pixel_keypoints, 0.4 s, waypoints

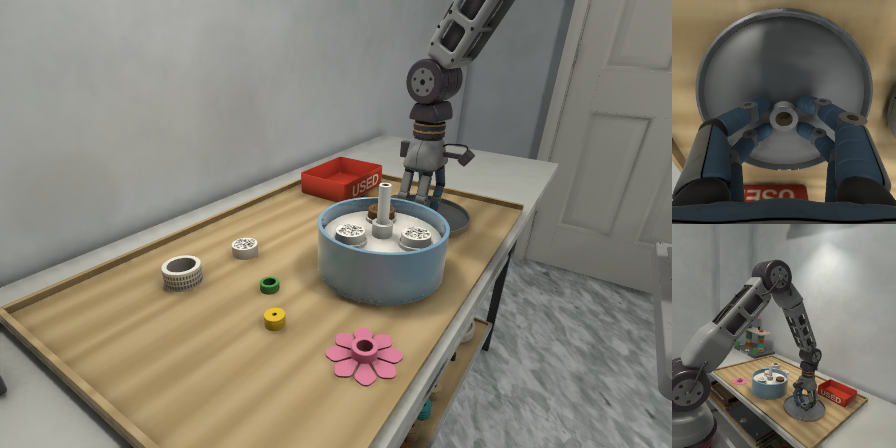R 174 -31 826, -1 90 44, -56 36 -74, 29, tips 19 -23 146, 18 22 146, -18 23 146, -18 -23 146. Base. Camera 362, 1 -90 -44

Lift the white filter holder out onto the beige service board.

R590377489590456492578469486t500501500i500501500m500499500r500501500 B500500500
